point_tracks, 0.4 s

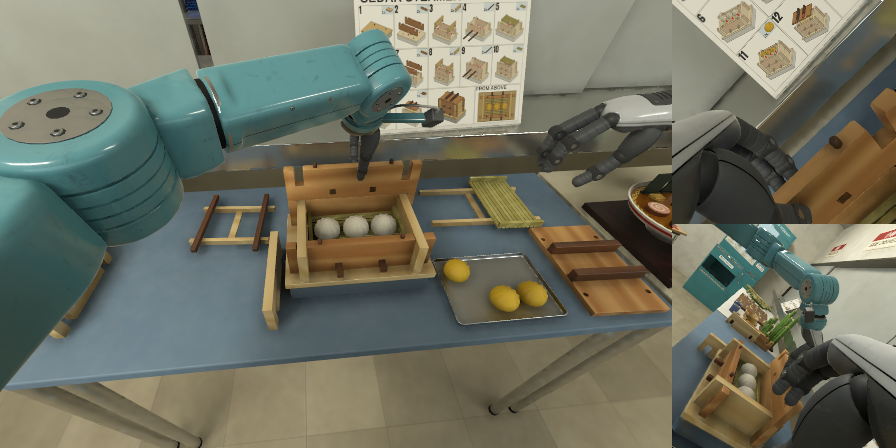R 340 -80 421, -41 62 67, -91 -35 -23, 51, tips 15 14 124, 24 79 125, 7 80 126. L 45 -106 541, -2 71 70, 8 70 -71, 15, tips 15 -30 125, 24 -61 125, 7 -60 125. Base. Head -5 45. Camera 496, 0 -71 -70
0: (660.3, 93.9, 0.341)
1: (582.0, 178.1, 0.429)
2: (547.3, 159.2, 0.413)
3: (0.015, 0.014, 0.124)
4: (0.024, 0.079, 0.125)
5: (0.007, 0.080, 0.126)
10: (364.9, 103.4, 0.457)
11: (360.1, 172.4, 0.529)
12: (357.4, 162.0, 0.554)
13: (0.015, -0.030, 0.125)
14: (0.024, -0.061, 0.125)
15: (0.007, -0.060, 0.125)
base: (0.000, 0.000, 0.000)
head: (-0.095, 0.778)

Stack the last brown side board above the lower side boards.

0: (660.4, 93.8, 0.341)
1: (582.1, 178.1, 0.429)
2: (547.3, 159.1, 0.413)
10: (366.2, 76.2, 0.428)
11: (361.2, 154.2, 0.497)
12: (357.7, 142.0, 0.527)
13: (0.015, -0.027, 0.125)
14: (0.024, -0.065, 0.125)
15: (0.007, -0.065, 0.125)
head: (-0.096, 0.779)
